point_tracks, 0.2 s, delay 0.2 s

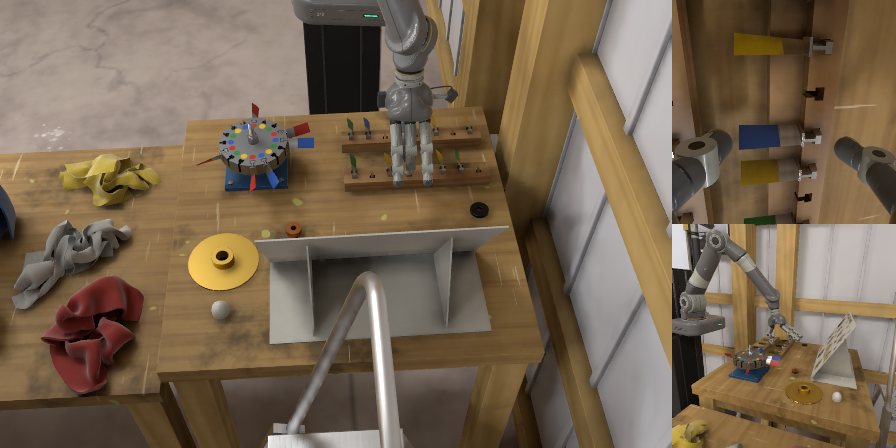R 156 -154 1622, 3 80 60, 2 60 -80, 83, tips 0 -55 176, 30 125 157, 0 52 178, -30 123 159. Base. Camera 1217, -3 -63 -77
0: (407.6, 104.3, 1.549)
1: (403.5, 141.0, 1.663)
2: (408.3, 165.9, 1.580)
3: (0.000, -0.055, 0.176)
4: (0.030, 0.125, 0.157)
5: (0.000, 0.052, 0.178)
6: (-0.030, 0.123, 0.159)
base: (0.000, 0.000, 0.000)

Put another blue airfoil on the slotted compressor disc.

0: (406.7, 110.8, 1.561)
1: (403.5, 147.8, 1.670)
2: (407.1, 170.0, 1.598)
3: (0.000, -0.047, 0.176)
5: (0.000, 0.045, 0.178)
6: (-0.030, 0.125, 0.157)
